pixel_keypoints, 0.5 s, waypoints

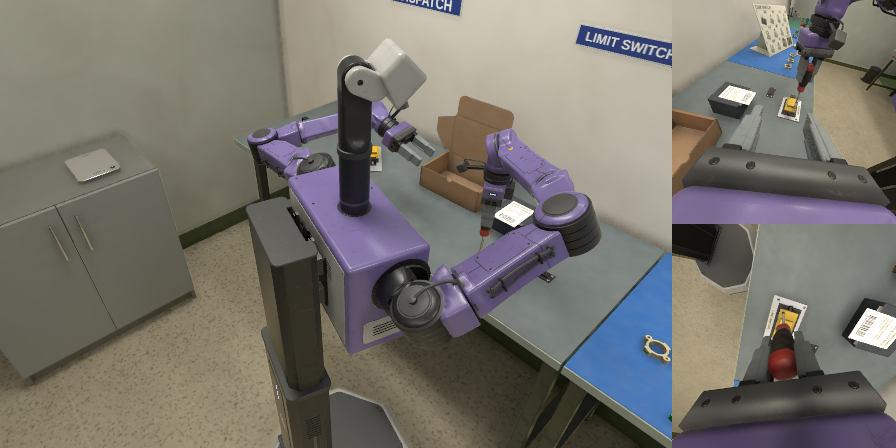R 398 -16 1205, 3 78 63, 37 -59 72, 30. L 255 -198 1336, 70 65 -29, -67 47 -57, 58. Base. Camera 942, -2 -78 -62

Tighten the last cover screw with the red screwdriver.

R659433502642491518658491485 L556361500 B500500500
